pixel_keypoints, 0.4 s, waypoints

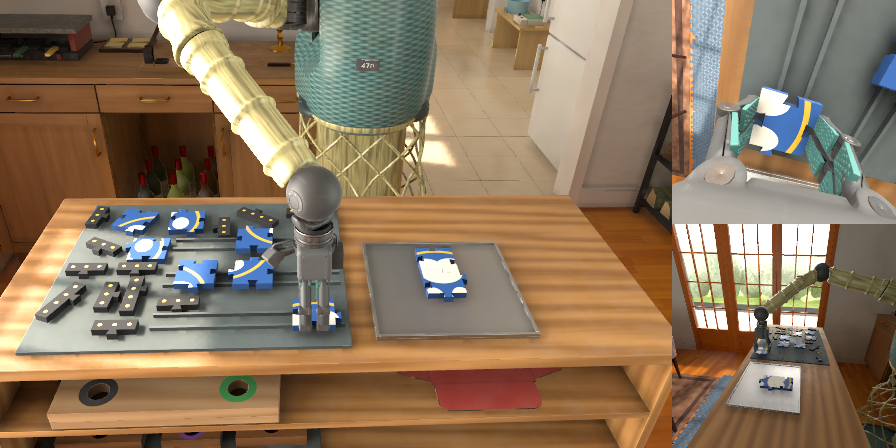R -39 147 1051, -2 84 53, -5 -53 84, 71. Base. Camera 725, 2 -84 -53

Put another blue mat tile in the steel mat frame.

R477536499477644500476597496 B500500499
